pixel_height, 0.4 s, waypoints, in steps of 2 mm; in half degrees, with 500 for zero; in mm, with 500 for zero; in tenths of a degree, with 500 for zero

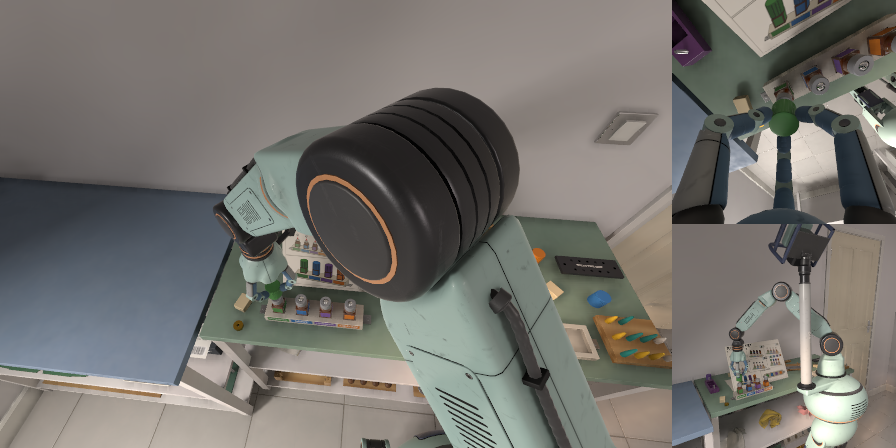R -145 615 307, 0 100 -1, 44 -1 -90, 30, tips 0 -23 146, 21 11 146, -19 11 146. Base. Camera 1562, 0 78 62, 100 0 0

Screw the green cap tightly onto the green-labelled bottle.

R272289464500500500485t500506498i493495497m506497498 B500500500
